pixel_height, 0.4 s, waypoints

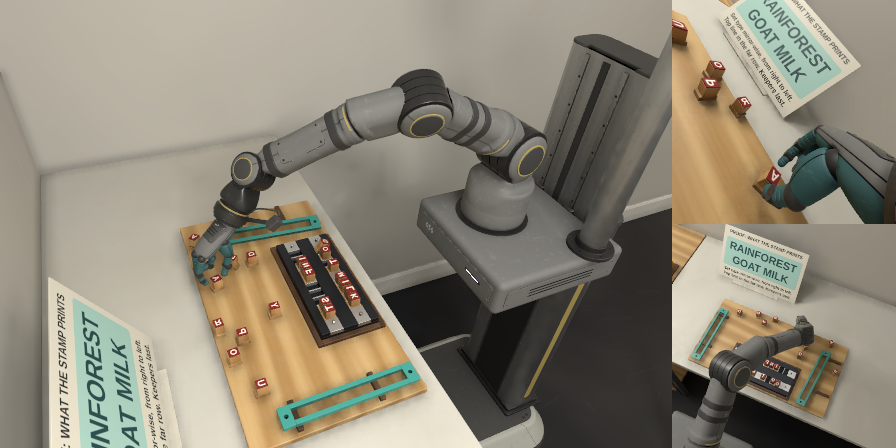R -196 707 695, 0 100 0, -77 0 -64, 16, tips 13 20 104, 13 59 105, 5 37 62. Base. Camera 754, 3 63 77, 100 -5 0

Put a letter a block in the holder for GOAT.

R214278039500500500493t500504500i500495500m500499500 B500500500
